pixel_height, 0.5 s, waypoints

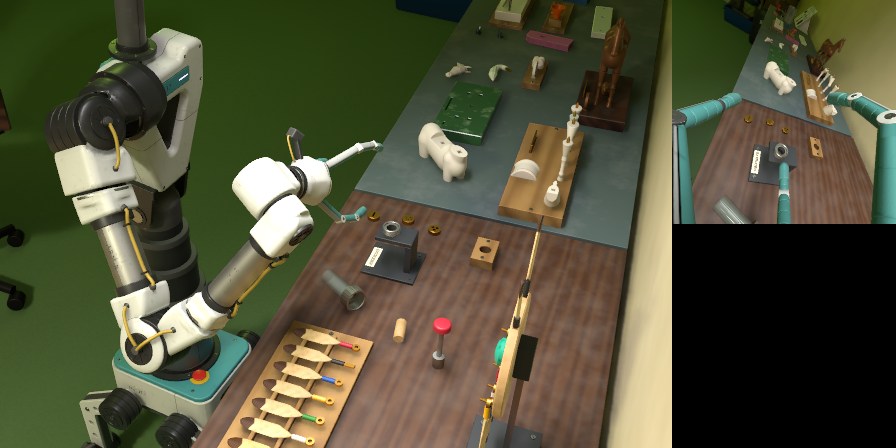R 37 850 1257, 51 41 75, 83 0 -56, 126, tips 0 -69 200, 60 35 200, -60 35 200. Base. Camera 1088, 0 61 79, 100 0 0

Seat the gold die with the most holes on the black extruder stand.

R382174181455504536459t500522500i481489500m519489500 B500500500
